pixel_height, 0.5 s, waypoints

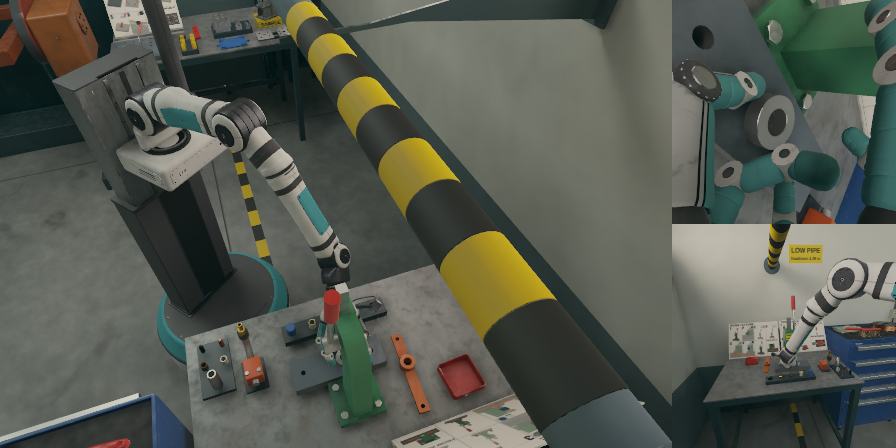R -7 1012 481, 9 60 -79, -91 -26 -31, 71, tips 0 -35 147, 86 -28 147, 35 48 147, -21 29 147, 20 7 93. Base. Camera 1065, -2 73 68, 100 3 0

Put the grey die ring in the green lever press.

R341343069500499500502t500497499i500500500m500500500r500500500l500500500 B500500500
